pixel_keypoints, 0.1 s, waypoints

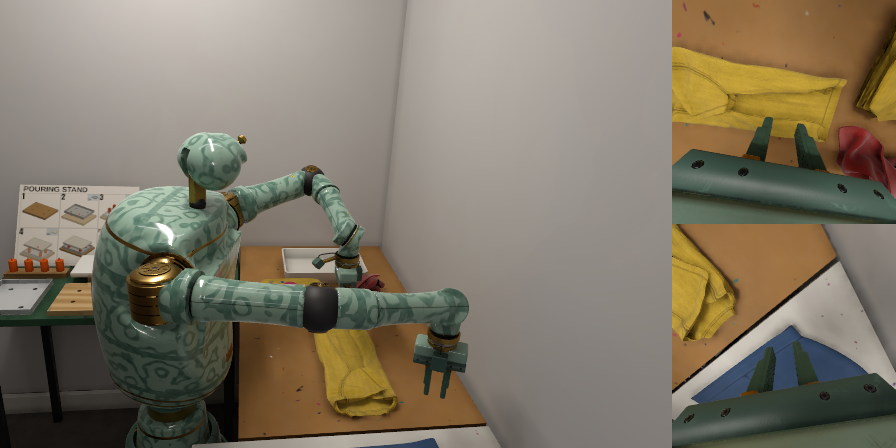R 221 369 1187, -7 94 34, 96 15 -23, 25. L 20 226 1517, -7 94 33, -12 -34 93, 32. Base. Camera 878, 7 -94 -34

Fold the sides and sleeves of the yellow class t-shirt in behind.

R604676500 L508560504505611504506623504 B500500499
